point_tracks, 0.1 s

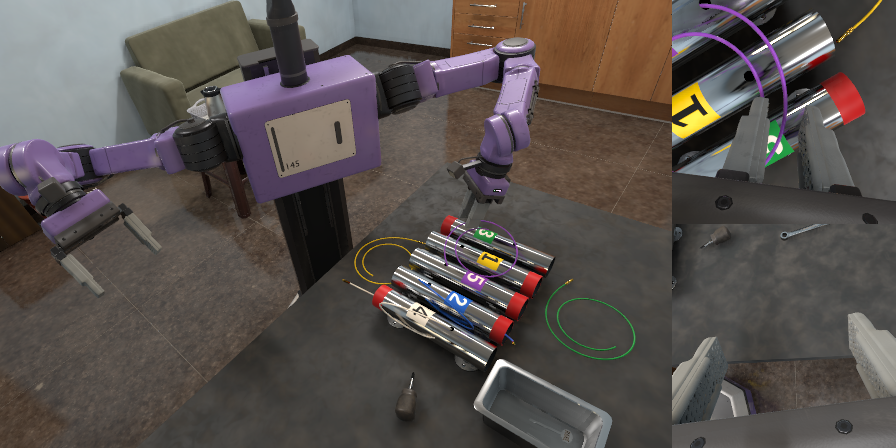R -333 68 648, 66 74 9, -58 59 -56, 94. L 298 -14 911, -14 77 62, -15 -63 76, 26. Base. Camera 737, -13 -75 -65
0: (70.8, 209.5, 0.637)
1: (155.1, 243.8, 0.680)
2: (92.5, 290.3, 0.616)
10: (488.4, 171.1, 0.837)
11: (464.5, 210.7, 0.928)
12: (472.5, 223.4, 0.894)
base: (0.000, 0.000, 0.000)

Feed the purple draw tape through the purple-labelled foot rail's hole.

0: (70.7, 209.6, 0.637)
1: (155.0, 243.9, 0.680)
2: (92.4, 290.4, 0.616)
10: (487.2, 175.4, 0.845)
11: (465.8, 217.6, 0.927)
12: (469.3, 223.2, 0.912)
